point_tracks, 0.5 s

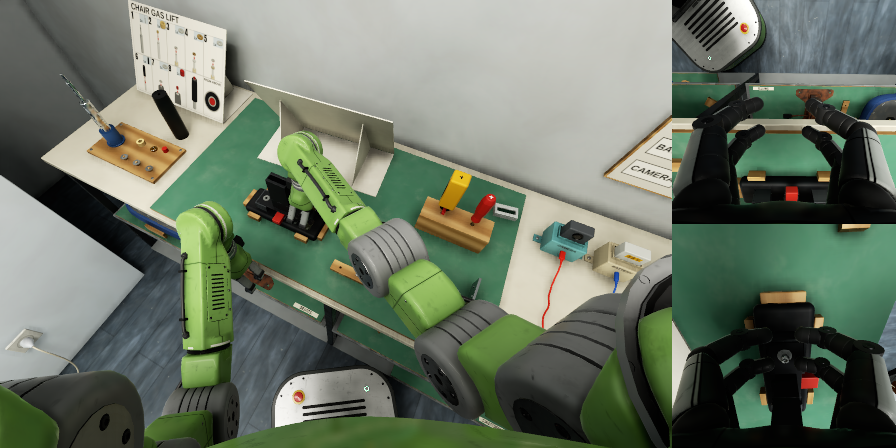R -74 -23 872, 0 50 86, -46 77 -45, 21, tips 18 -19 131, 18 19 131, -18 19 131, -18 -19 131. L -235 131 780, 0 50 87, -89 -40 23, 46, tips 18 31 147, 18 -31 147, -18 -31 147, -18 31 146. Base. Camera 814, 0 -50 -86
0: (304.6, 188.8, 0.769)
1: (311.9, 209.1, 0.882)
2: (304.5, 220.3, 0.863)
3: (0.018, -0.019, 0.131)
4: (0.018, 0.019, 0.131)
5: (-0.018, 0.019, 0.131)
6: (-0.018, -0.019, 0.131)
10: (226.2, 255.8, 0.676)
11: (230.0, 269.8, 0.788)
12: (251.6, 281.4, 0.773)
13: (0.018, 0.031, 0.147)
14: (0.018, -0.031, 0.147)
15: (-0.018, -0.031, 0.147)
16: (-0.018, 0.031, 0.146)
base: (0.000, 0.000, 0.000)

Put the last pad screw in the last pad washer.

0: (319.2, 202.1, 0.724)
1: (327.6, 223.7, 0.834)
2: (314.6, 231.4, 0.822)
3: (0.018, -0.018, 0.131)
4: (0.018, 0.018, 0.131)
5: (-0.018, 0.019, 0.130)
10: (226.2, 255.9, 0.676)
11: (229.9, 269.8, 0.788)
12: (251.6, 281.4, 0.773)
14: (0.018, -0.032, 0.147)
